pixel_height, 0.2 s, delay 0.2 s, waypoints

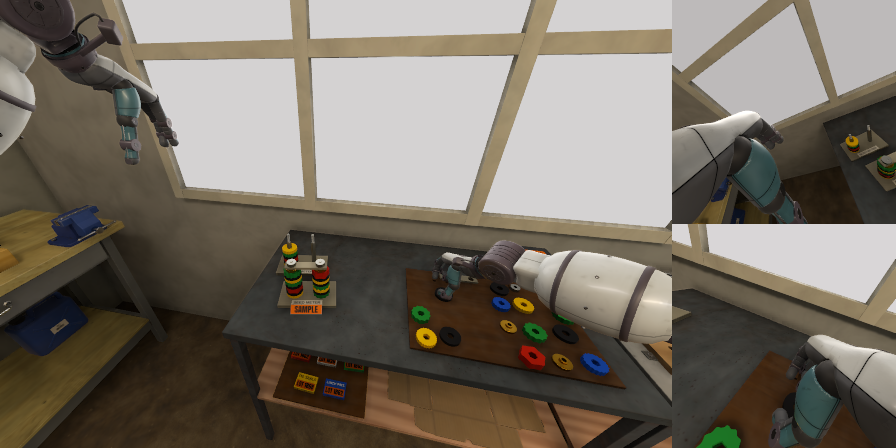R 338 595 588, -29 96 4, 11 -1 99, 34, tips 23 21 138, 23 95 141, 9 54 93. L -399 130 540, 0 100 0, 7 0 -100, 119, tips 22 14 152, 30 -130 154, 6 -130 154. Base. Camera 661, 0 52 86, 100 0 0

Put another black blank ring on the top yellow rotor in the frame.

R445290051499501500499t500500500i500501500m500500500 L152146530499500499500 B500500500
